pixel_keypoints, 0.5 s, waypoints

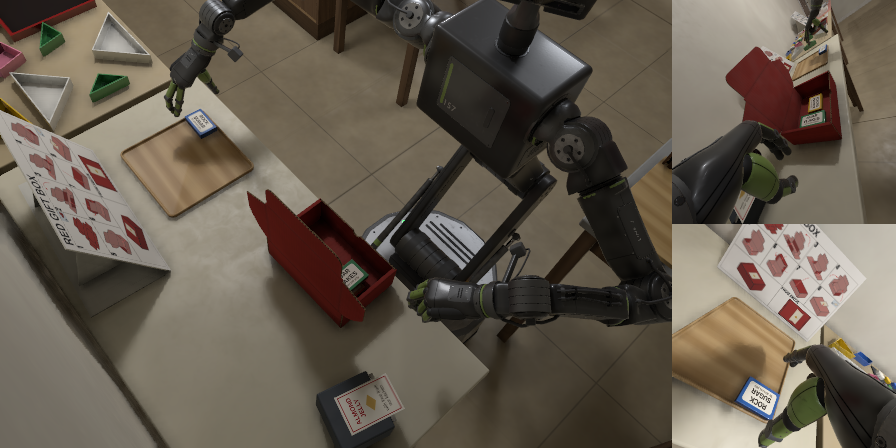R -355 -312 1424, -4 52 85, -78 51 -35, 96, tips 15 -12 123, 24 106 124, 6 106 126, -10 40 66, -21 39 60. L 184 164 1105, -22 47 86, 93 36 4, 30, tips 15 -24 124, 23 -69 126, 6 -69 125, -10 -40 66, -22 -39 59. Base. Camera 1171, 5 -52 -85

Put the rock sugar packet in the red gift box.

R350260502378299502338329502t500501500i500500500m500501500r500500499l500500500 L617588500606630500580615500t500500500i500500500m500500501r500500501l500500500
